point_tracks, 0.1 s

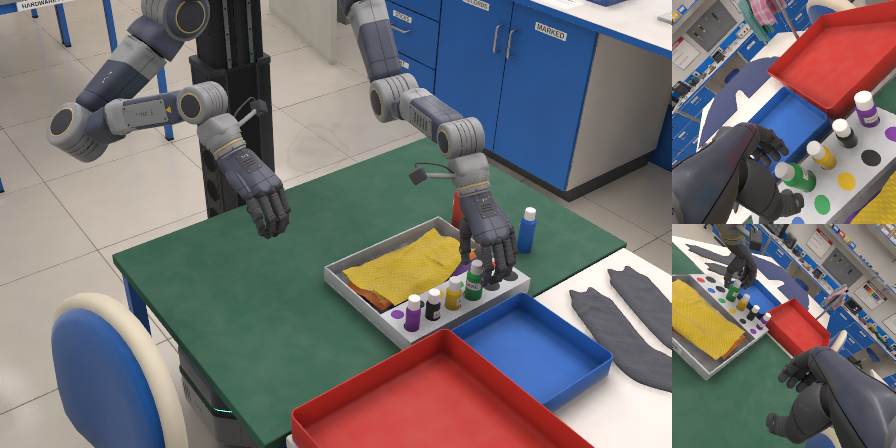R -122 -4 1363, 7 86 51, 73 30 -61, 43, tips 15 18 124, 21 76 126, 4 75 126, -13 76 122, -27 78 109. L 254 80 1383, 0 83 55, -42 -51 76, 53, tips 15 -13 125, 21 -81 126, 4 -80 125, -13 -81 121, -28 -82 109. Base. Camera 958, 0 -82 -57
0: (258.4, 160.3, 1.302)
1: (255.0, 215.4, 1.383)
2: (278.9, 226.0, 1.344)
3: (0.015, 0.018, 0.124)
4: (0.021, 0.076, 0.126)
5: (0.004, 0.075, 0.126)
6: (-0.013, 0.076, 0.122)
7: (-0.027, 0.078, 0.109)
10: (482.9, 211.6, 1.317)
11: (464.6, 256.6, 1.411)
12: (486.9, 278.6, 1.356)
13: (0.015, -0.013, 0.125)
14: (0.021, -0.081, 0.126)
15: (0.004, -0.080, 0.125)
16: (-0.013, -0.081, 0.121)
17: (-0.028, -0.082, 0.109)
base: (0.000, 0.000, 0.000)

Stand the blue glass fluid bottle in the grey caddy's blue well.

0: (258.5, 160.4, 1.302)
1: (255.0, 215.4, 1.383)
2: (278.9, 226.1, 1.344)
10: (484.3, 202.2, 1.306)
11: (465.6, 248.0, 1.400)
12: (488.3, 270.1, 1.344)
13: (0.016, -0.013, 0.125)
16: (-0.013, -0.080, 0.121)
